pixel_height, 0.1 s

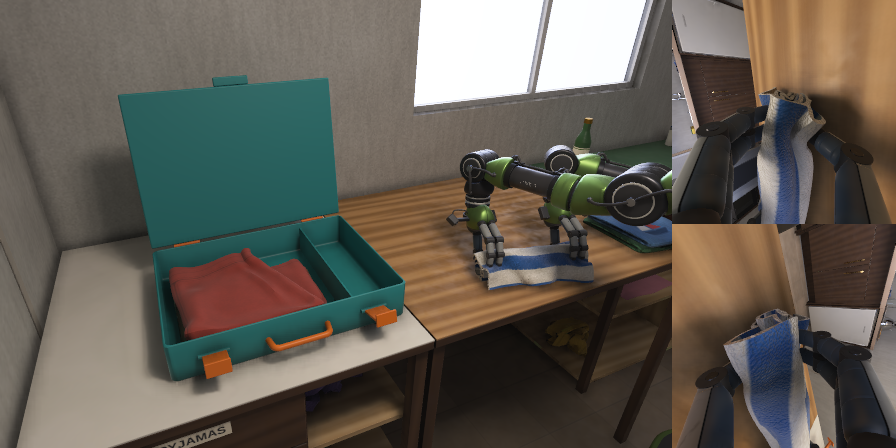R 571 580 935, 11 66 -75, 10 -75 -65, 24, tips 0 -21 145, 12 20 147, -12 21 147. L 363 579 906, 10 66 -75, -10 75 65, 24, tips 0 21 145, 12 -21 147, -12 -20 146. Base. Camera 620, 0 46 89, 100 1 0

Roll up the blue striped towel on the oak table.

R570255039506500500511t500494500i500505500m500505500 L489262039505500500511t500507501i500495500m500494500 B500500500
